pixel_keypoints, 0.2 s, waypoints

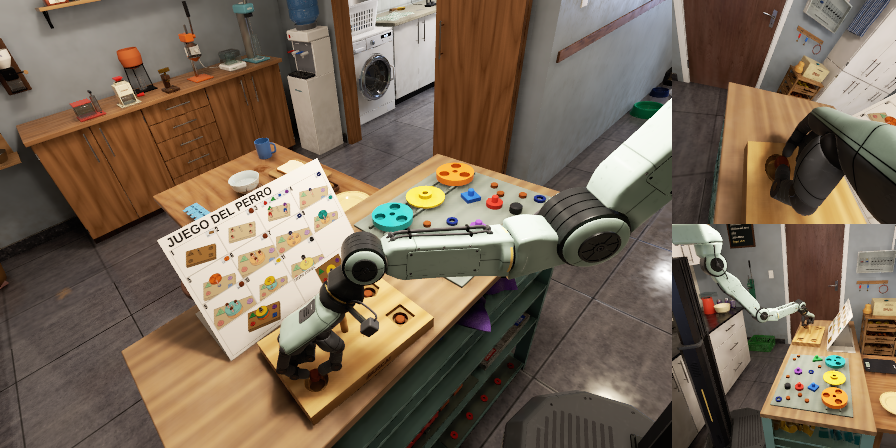R -42 283 705, 14 86 49, -99 17 -1, 6, tips 22 37 129, 24 72 130, 8 52 82, -13 50 73. Base. Camera 1590, -13 -79 -59

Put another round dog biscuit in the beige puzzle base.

R465655505482722505471725505t500502499i500498499r500500501
